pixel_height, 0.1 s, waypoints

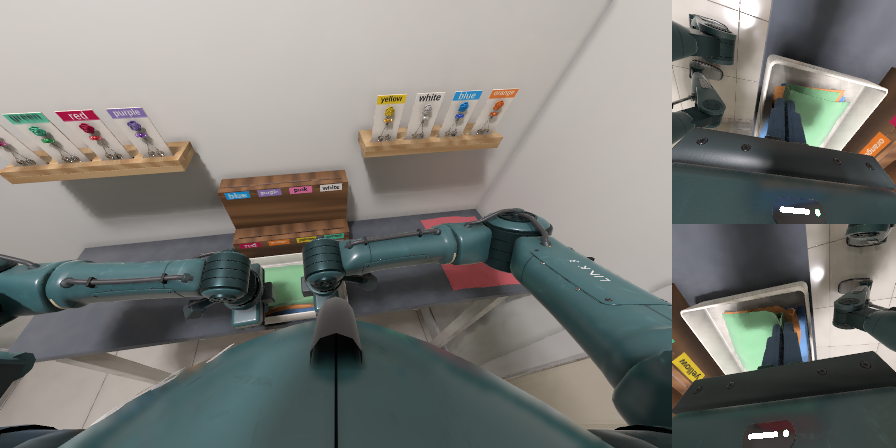R -25 507 228, -2 99 17, 15 17 -97, 3. L -167 504 203, -2 98 18, -17 -18 97, 2. Base. Head 0 48. Camera 544, 0 74 67, 100 0 0

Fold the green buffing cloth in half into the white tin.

R324296037501500500497 L262306039501500500498 B500500500 E500499
